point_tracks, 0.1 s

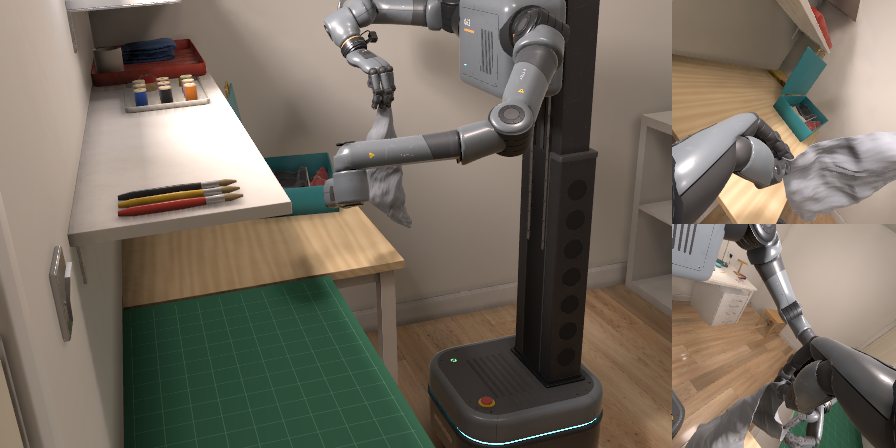R 115 -296 1828, 18 95 25, 53 13 -84, 0, tips 15 44 121, 24 54 124, 6 55 124, -13 50 121. L 46 -83 1794, 53 0 85, 84 -7 -53, 0, tips 15 -45 121, 24 -54 125, 6 -53 124, -13 -49 121. Base. Camera 1581, -6 -92 -38
0: (374.2, 50.9, 1.797)
1: (380.0, 100.9, 1.836)
2: (384.8, 100.8, 1.819)
3: (0.015, 0.044, 0.121)
4: (0.024, 0.054, 0.124)
5: (0.006, 0.055, 0.124)
6: (-0.013, 0.050, 0.121)
10: (327.0, 186.0, 1.693)
11: (357.9, 187.5, 1.789)
12: (350.7, 188.3, 1.800)
13: (0.015, -0.045, 0.121)
14: (0.024, -0.054, 0.125)
15: (0.006, -0.053, 0.124)
16: (-0.013, -0.049, 0.121)
base: (0.000, 0.000, 0.000)

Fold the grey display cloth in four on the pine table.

0: (377.3, 54.4, 1.790)
1: (382.4, 104.6, 1.829)
2: (386.8, 104.7, 1.812)
3: (0.020, 0.061, 0.113)
4: (0.023, 0.042, 0.118)
5: (0.006, 0.049, 0.121)
10: (321.7, 180.9, 1.679)
11: (353.3, 188.3, 1.774)
12: (346.1, 188.2, 1.785)
13: (0.020, -0.063, 0.113)
14: (0.023, -0.040, 0.119)
15: (0.006, -0.048, 0.121)
16: (-0.013, -0.050, 0.121)
